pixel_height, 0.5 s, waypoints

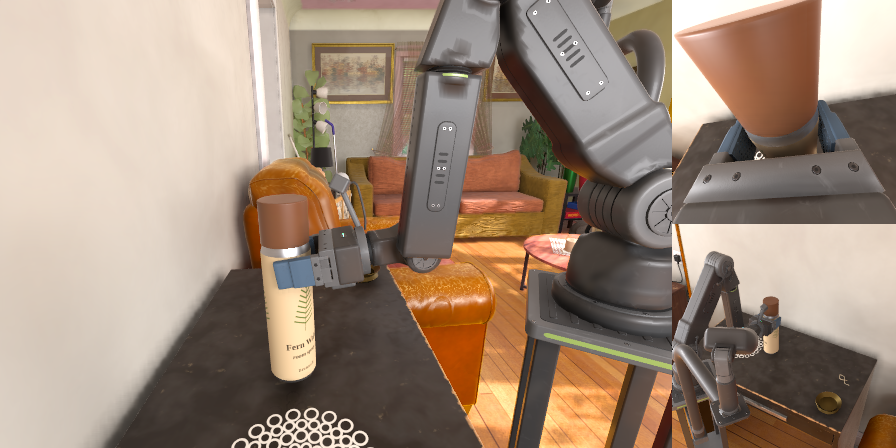R -73 177 421, -99 14 -5, -5 0 100, 70. Camera 385, 0 27 96, 100 1 0

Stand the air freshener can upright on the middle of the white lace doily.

R284298211500471500497
